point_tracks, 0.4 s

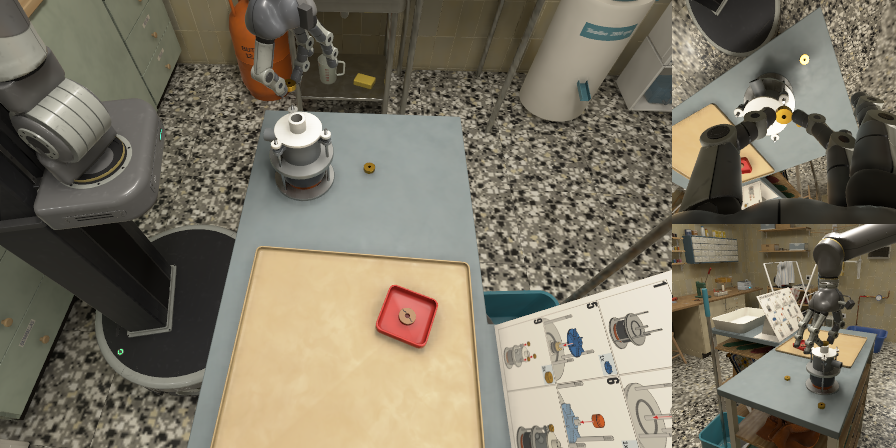R -87 -266 739, 2 53 85, 60 -68 42, 20, tips 0 -23 175, 30 96 176, 0 21 178, -30 94 176. Camera 1563, -2 -53 -85
0: (278.2, 14.1, 0.638)
1: (280.2, 83.6, 0.731)
2: (294.3, 72.0, 0.747)
3: (0.000, -0.023, 0.175)
4: (0.030, 0.096, 0.176)
5: (0.000, 0.021, 0.178)
6: (-0.030, 0.094, 0.176)

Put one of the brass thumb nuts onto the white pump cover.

0: (278.9, 15.8, 0.640)
1: (283.3, 82.6, 0.736)
2: (292.1, 75.3, 0.747)
3: (0.000, -0.013, 0.172)
4: (0.030, 0.095, 0.176)
5: (0.000, 0.005, 0.172)
